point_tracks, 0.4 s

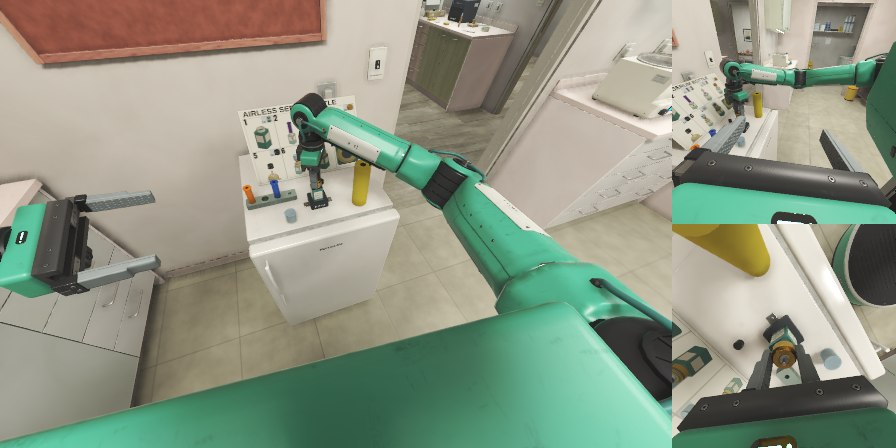R -63 -137 704, 1 63 78, -14 77 -62, 34. L -274 5 323, 87 -23 44, 44 77 -47, 110. Base. Camera 1323, 0 -63 -77
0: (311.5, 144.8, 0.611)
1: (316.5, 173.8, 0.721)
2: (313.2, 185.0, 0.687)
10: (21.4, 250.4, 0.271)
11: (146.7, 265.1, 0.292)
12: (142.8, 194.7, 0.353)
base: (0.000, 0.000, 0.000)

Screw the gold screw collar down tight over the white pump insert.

0: (311.6, 144.2, 0.611)
1: (314.7, 172.6, 0.724)
2: (314.8, 185.7, 0.683)
10: (21.3, 250.4, 0.271)
11: (146.6, 265.1, 0.293)
12: (142.7, 194.6, 0.353)
